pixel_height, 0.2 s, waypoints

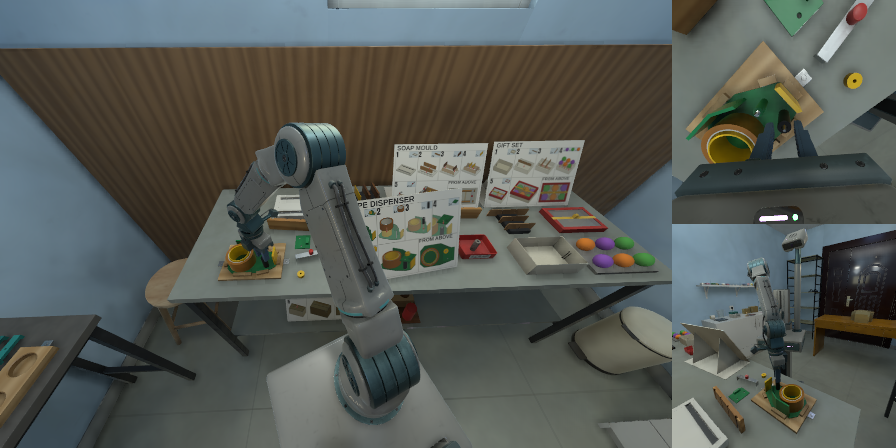R -262 653 477, 1 100 -1, 82 -1 -58, 28. Base. Head -25 46. Camera 732, 0 72 70, 100 0 0

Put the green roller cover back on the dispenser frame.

R268246102500490500506 B500500500 E499500
